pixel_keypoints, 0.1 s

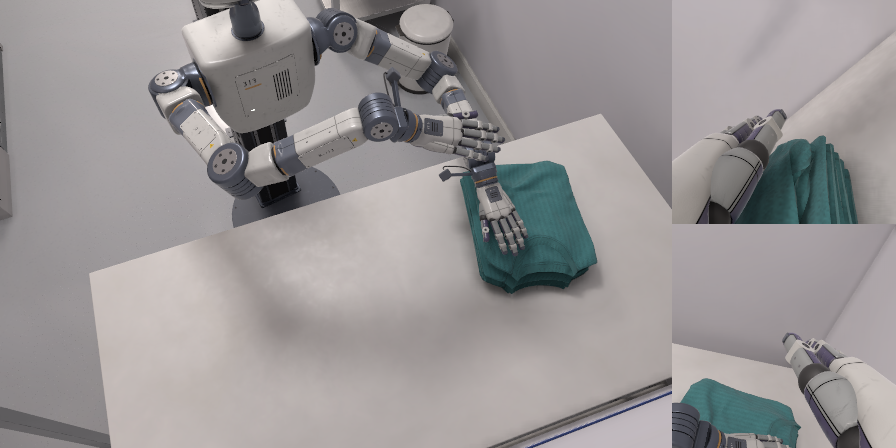R 250 -176 1153, 37 24 90, 93 -4 -37, 30, tips 55 104 74, 27 144 97, 5 154 102, -18 145 97, -40 123 85. L 412 31 1403, 17 79 58, -22 -55 81, 30, tips 56 -104 75, 27 -144 97, 4 -153 102, -18 -145 97, -40 -123 85. Base. Camera 1333, -4 -46 -89

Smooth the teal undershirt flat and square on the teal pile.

R602344500602380499622378501t500500500i500499501m500499501r500500500l500500500 L661459496657507494664521499t499500500i500500500m500501501r500500500l500500500 B500500500
